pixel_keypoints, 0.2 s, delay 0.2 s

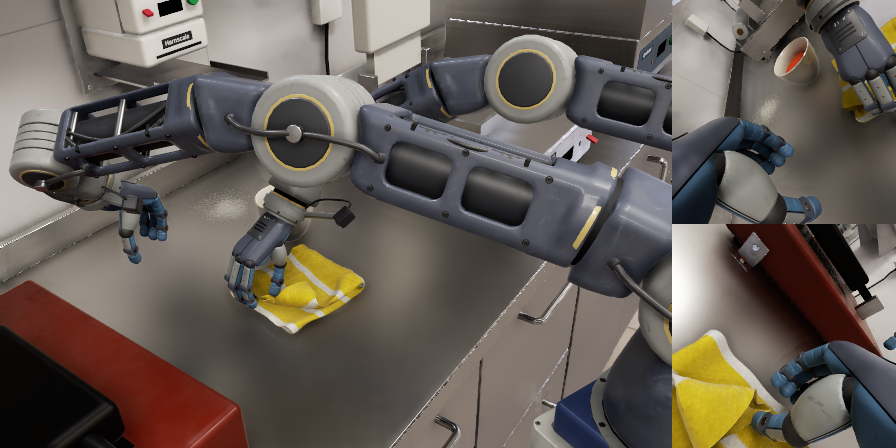R -107 102 950, -2 89 46, -75 29 -60, 27, tips 13 19 104, 18 59 105, 3 59 105, -11 59 102. L -261 27 900, 6 85 52, -30 51 -81, 43, tips 12 -11 104, 18 -67 105, 3 -68 105, -10 -68 102. Camera 594, -7 -85 -52

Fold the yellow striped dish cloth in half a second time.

R405505483421608483396625485t500500500i500500500r500500500 L292411500300546502322511498t500500500i500500500m500500500r500500500
